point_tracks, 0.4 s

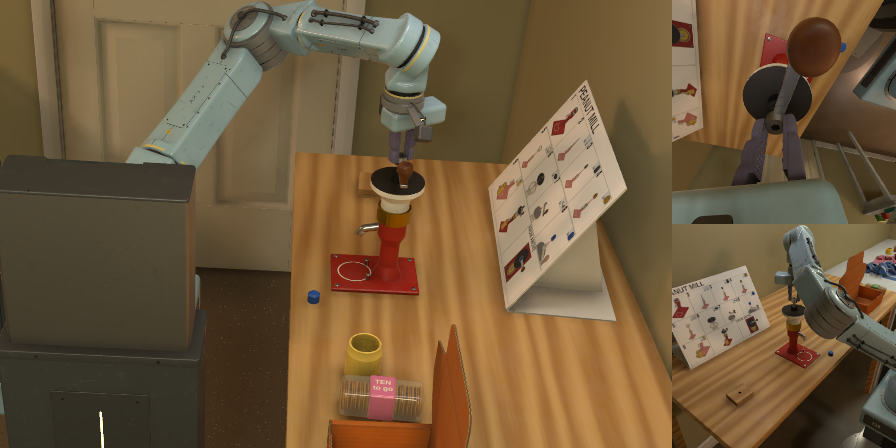R 101 -116 1718, -7 84 53, -85 23 -47, 18. Camera 1064, 7 -84 -53
0: (403.3, 87.5, 1.655)
1: (405.2, 151.3, 1.727)
2: (386.3, 155.7, 1.710)

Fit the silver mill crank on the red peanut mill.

0: (403.3, 95.7, 1.663)
1: (400.3, 159.9, 1.732)
2: (390.2, 162.2, 1.722)
